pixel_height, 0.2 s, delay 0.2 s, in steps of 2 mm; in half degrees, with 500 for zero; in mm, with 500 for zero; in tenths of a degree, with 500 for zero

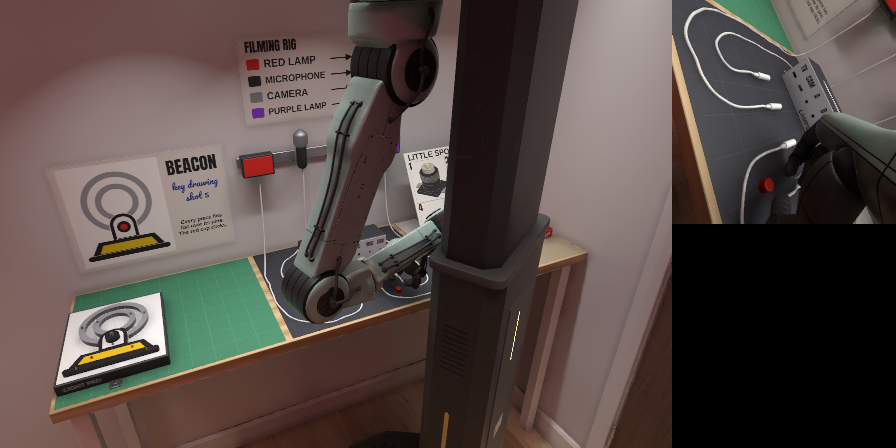R 151 672 987, 16 95 26, -80 -2 60, 12, tips 22 34 128, 23 78 130, 8 53 90, -13 48 80. Base. Camera 1493, -1 45 89, 100 3 0

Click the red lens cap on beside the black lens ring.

R399283408500500500501t500500500i500500500m500500500r500500500
